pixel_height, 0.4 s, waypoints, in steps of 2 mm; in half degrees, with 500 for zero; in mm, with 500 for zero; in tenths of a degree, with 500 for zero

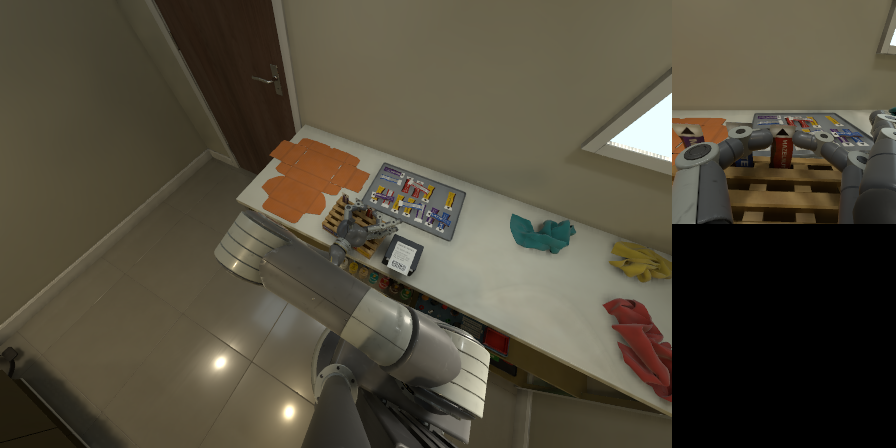R 134 716 474, 60 0 80, 80 0 -60, 23, tips 0 -26 158, 30 114 165, 0 20 160, -30 113 166. Base. Camera 1659, 0 87 50, 100 0 0

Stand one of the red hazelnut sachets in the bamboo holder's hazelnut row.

R369209473500500500503t500498500i500500500m500502500r500500500 B500500500
